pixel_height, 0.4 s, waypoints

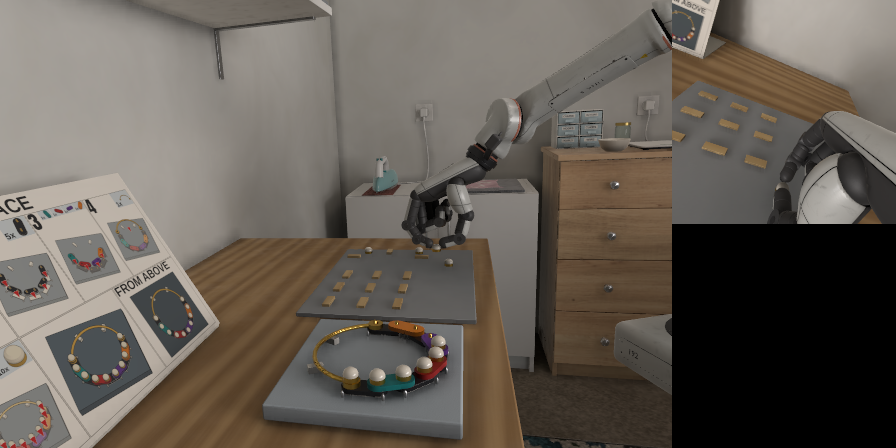R 187 280 969, -9 98 -18, -91 0 42, 2, tips 24 49 155, 26 81 157, 9 63 89, -14 60 80, -31 60 73. Base. Camera 334, -1 22 98, 100 6 0

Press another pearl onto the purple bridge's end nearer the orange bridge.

R428256073500480500498t502511495i502490495m500501499r500501499l501499500 B500500500
